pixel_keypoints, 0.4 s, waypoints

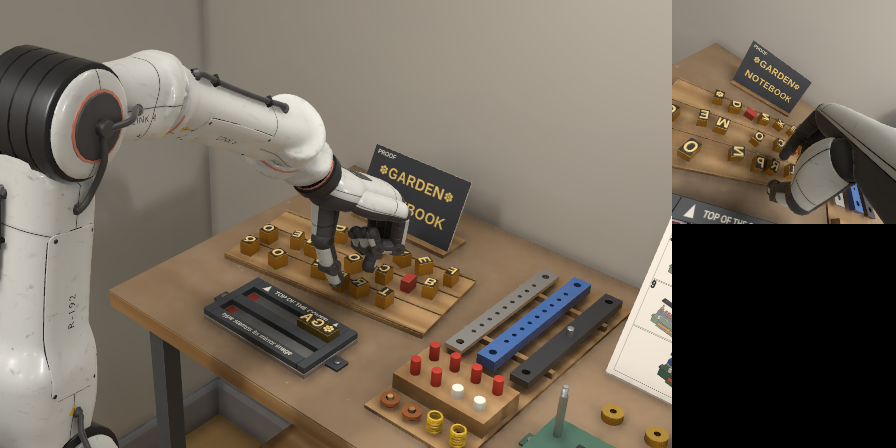R 24 62 1464, -1 85 52, 78 -32 54, 20, tips 21 37 176, 22 97 178, 9 61 102, -14 57 90, -30 56 82. Base. Camera 870, 3 -86 -52

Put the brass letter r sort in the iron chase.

R522452506512567507532553505t500500500i500500500m500501503r500500503l500499502
